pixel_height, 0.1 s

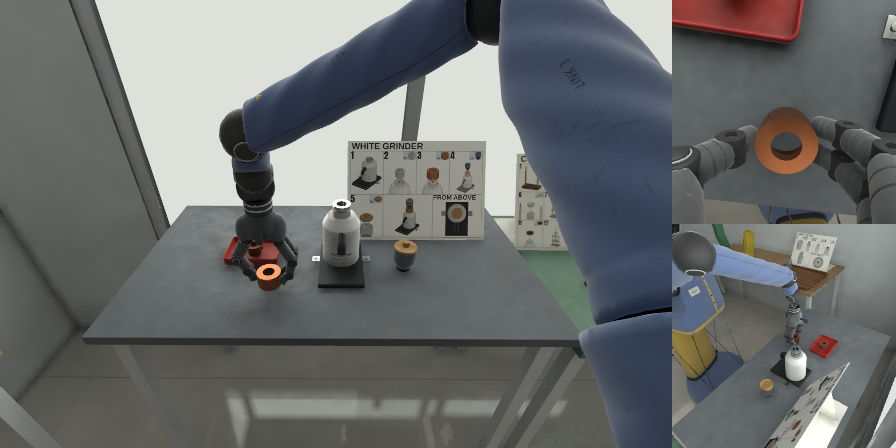R -166 525 592, -1 100 1, 100 1 6, 48, tips 0 -35 176, 15 35 177, -15 36 178. Base. Camera 584, 0 54 84, 100 0 0

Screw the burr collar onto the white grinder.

R269256105500489500486t500525493i500480495m500479495 B500500500
